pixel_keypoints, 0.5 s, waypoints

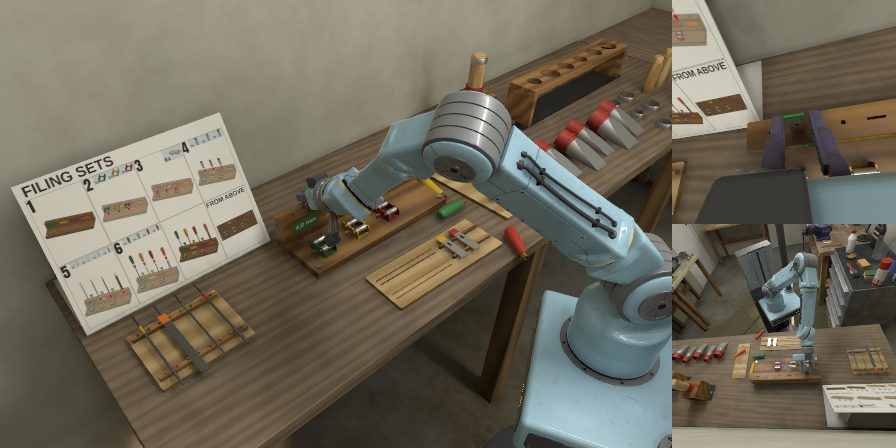R -69 -60 1174, -56 -3 83, 76 -41 50, 25. Camera 819, -1 -77 -63

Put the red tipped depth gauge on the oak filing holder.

R506456484465463485482451486
